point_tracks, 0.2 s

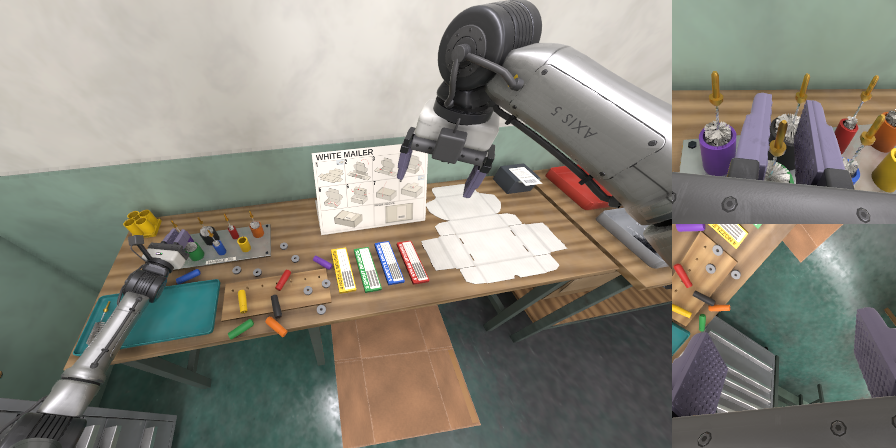R 161 -78 393, 0 65 76, 91 32 -27, 94. L -490 36 766, 11 -76 64, 99 8 -7, 20. Camera 741, 0 -65 -76
0: (465.3, 97.4, 0.301)
1: (400.2, 165.7, 0.408)
2: (472.4, 184.7, 0.377)
10: (156.7, 268.0, 0.688)
11: (184.9, 235.0, 0.764)
12: (172.6, 234.0, 0.767)

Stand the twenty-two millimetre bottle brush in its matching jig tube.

0: (465.1, 97.5, 0.301)
1: (400.1, 165.8, 0.408)
2: (472.2, 184.8, 0.377)
10: (151.4, 269.7, 0.673)
11: (180.8, 236.2, 0.750)
12: (168.3, 235.2, 0.753)
